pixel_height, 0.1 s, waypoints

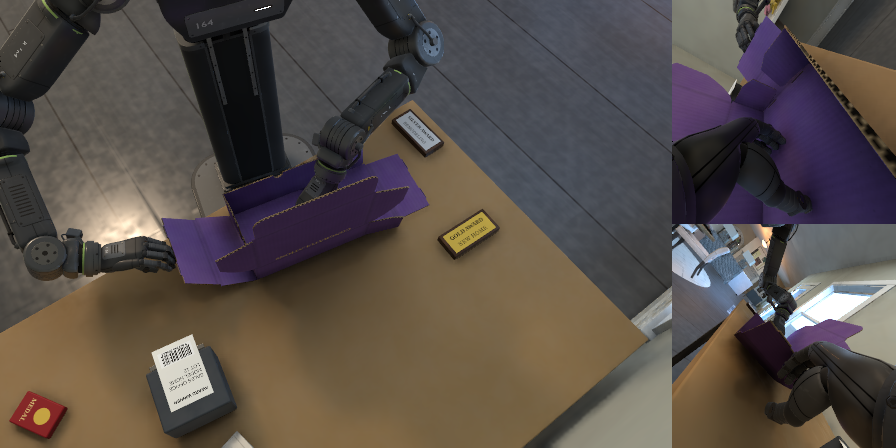R -333 976 432, 55 84 -3, 80 -51 32, 33, tips 13 16 104, 18 62 106, 3 62 105, -10 63 102, -23 65 92. L -35 1024 557, 13 98 -17, 73 1 68, 70, tips 13 1 104, 18 -80 105, 3 -81 105, -11 -81 102, -23 -82 89. Base. Camera 1038, 1 88 47, 100 -1 0

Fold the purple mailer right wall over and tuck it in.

R180248082502500495501t500499500i500500500m500500500r500500500l500500500 L315220005501500499502t503502500i503498500m500500500r500500500l500500500 B500500500
